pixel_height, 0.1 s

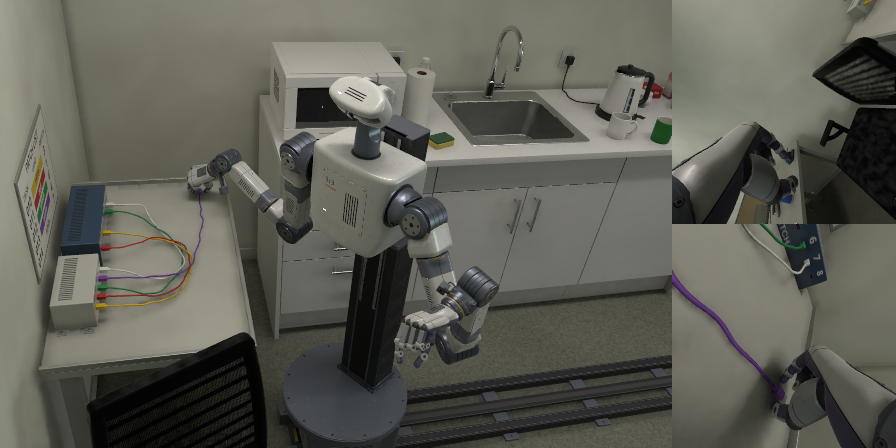R -394 1287 1990, -8 86 51, -99 0 -16, 16, tips 15 25 124, 15 68 126, 6 43 74, -10 40 66, -22 39 59. L 245 1027 972, -23 78 -57, 91 39 16, 15, tips 15 -26 124, 15 -69 125, 6 -44 74, -10 -41 66, -22 -39 59. Base. Camera 1303, 5 57 82, 100 -8 0

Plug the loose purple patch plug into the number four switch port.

R198190016500500500494t500504501i500494500m500500500r500500499l500500500 Lt500500500i500500500m500500500r500500500l501500500 B500500500
